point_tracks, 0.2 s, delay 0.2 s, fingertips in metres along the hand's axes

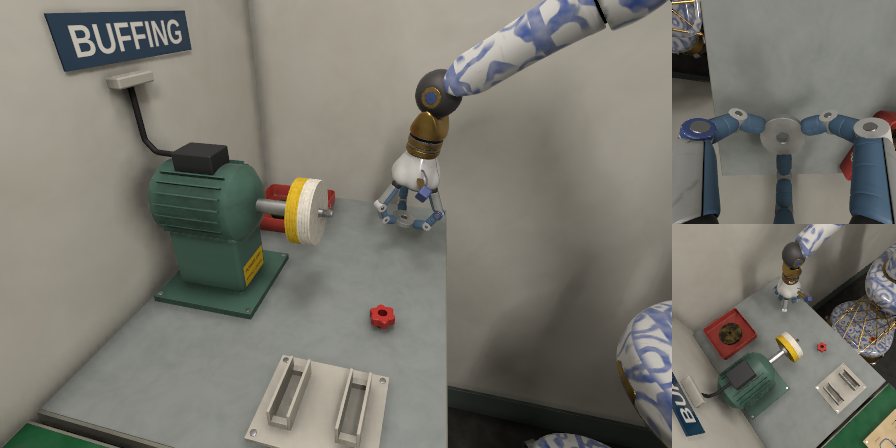R 133 -7 740, -13 81 58, -83 -41 39, 41, tips 0 -30 133, 25 14 131, -24 14 131. Base. Camera 427, 0 -86 -51
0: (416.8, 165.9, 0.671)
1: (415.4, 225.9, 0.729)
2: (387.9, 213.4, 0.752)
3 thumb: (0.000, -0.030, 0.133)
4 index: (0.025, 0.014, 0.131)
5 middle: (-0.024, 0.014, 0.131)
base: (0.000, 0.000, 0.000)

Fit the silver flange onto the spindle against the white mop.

0: (426.9, 170.7, 0.622)
1: (402.9, 226.2, 0.696)
2: (382.7, 211.4, 0.703)
3 thumb: (0.000, -0.018, 0.128)
4 index: (0.008, 0.005, 0.121)
5 middle: (-0.009, 0.004, 0.122)
